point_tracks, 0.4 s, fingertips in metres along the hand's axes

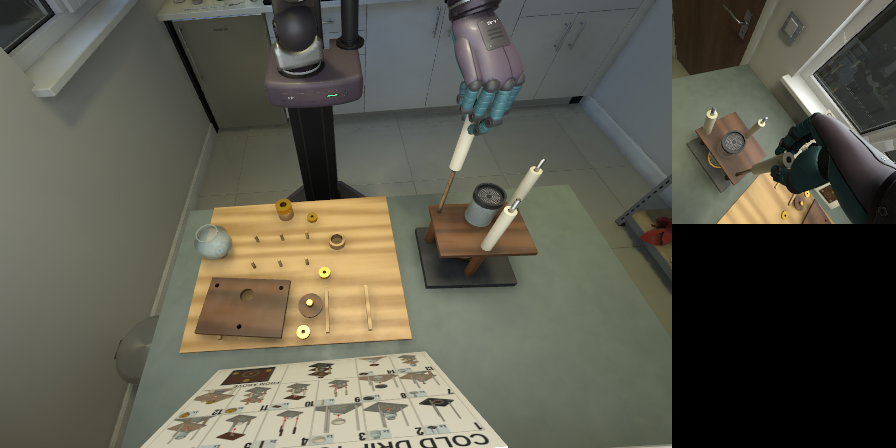R 213 -159 459, 3 56 83, 38 76 -53, 13, tips 16 30 125, 21 58 125, 4 58 125, -10 40 66, -22 39 60. Base. Camera 662, -5 -58 -82
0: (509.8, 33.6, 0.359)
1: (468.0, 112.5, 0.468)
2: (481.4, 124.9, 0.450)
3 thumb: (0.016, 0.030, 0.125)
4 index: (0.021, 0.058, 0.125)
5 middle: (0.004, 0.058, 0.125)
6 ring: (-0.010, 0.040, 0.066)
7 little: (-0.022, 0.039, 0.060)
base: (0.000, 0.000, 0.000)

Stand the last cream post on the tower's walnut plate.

0: (504.5, 46.1, 0.371)
1: (467.4, 122.6, 0.476)
2: (475.3, 130.1, 0.465)
3 thumb: (0.015, 0.041, 0.122)
4 index: (0.020, 0.054, 0.124)
5 middle: (0.005, 0.053, 0.123)
